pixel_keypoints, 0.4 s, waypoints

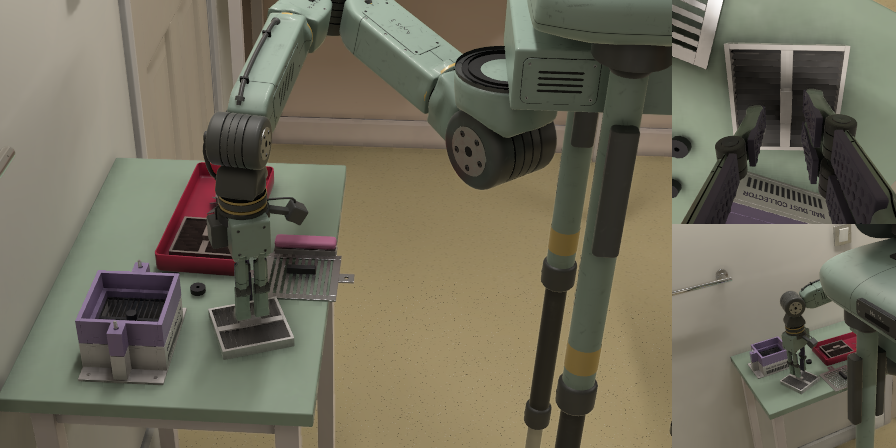R -121 101 1498, 0 84 55, 30 52 -80, 28. Base. Camera 1690, 0 -84 -54

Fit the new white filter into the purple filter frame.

R409522508409614508416644508
